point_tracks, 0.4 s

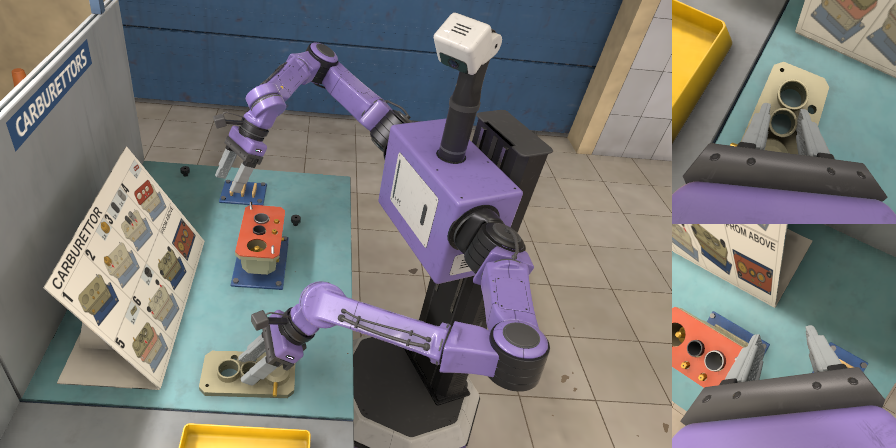R -258 -106 1329, -46 84 29, -62 -54 57, 60. L -167 277 1055, -69 64 34, -22 -64 74, 38. Base. Camera 929, 8 -77 -64
0: (249.1, 135.4, 1.294)
1: (236.8, 187.5, 1.306)
2: (220.1, 171.2, 1.352)
10: (289.3, 331.2, 1.014)
11: (246.5, 354.6, 1.076)
12: (249.8, 379.7, 1.033)
base: (0.000, 0.000, 0.000)

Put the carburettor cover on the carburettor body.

0: (254.1, 139.3, 1.352)
1: (228.5, 183.6, 1.358)
2: (221.5, 166.0, 1.414)
10: (289.3, 331.2, 1.014)
11: (246.8, 357.1, 1.072)
12: (249.4, 377.0, 1.038)
base: (0.000, 0.000, 0.001)
